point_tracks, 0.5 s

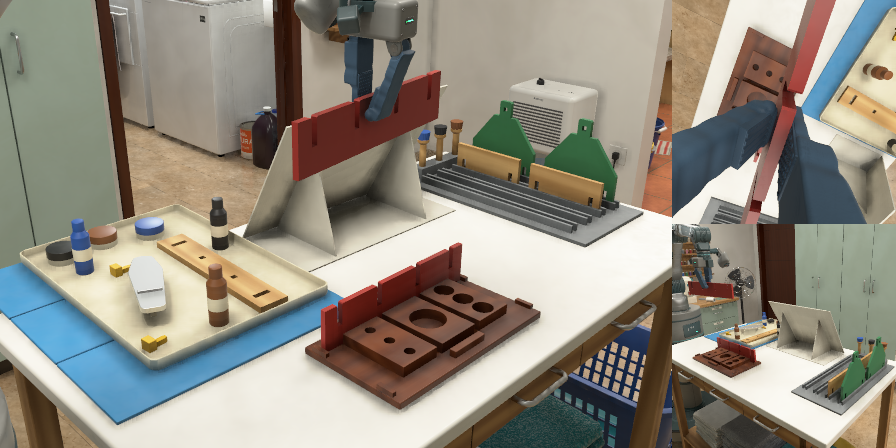R 37 -140 991, -1 91 41, -80 -25 55, 8. Base. Camera 1513, -1 -91 -41
0: (366.6, 18.1, 0.942)
1: (373.4, 115.8, 0.983)
2: (355.3, 111.9, 0.999)
base: (0.000, 0.000, 0.000)

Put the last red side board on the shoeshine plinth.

0: (366.6, 17.9, 0.942)
1: (370.9, 115.0, 0.986)
2: (357.9, 112.2, 0.997)
base: (-0.003, -0.055, 0.025)
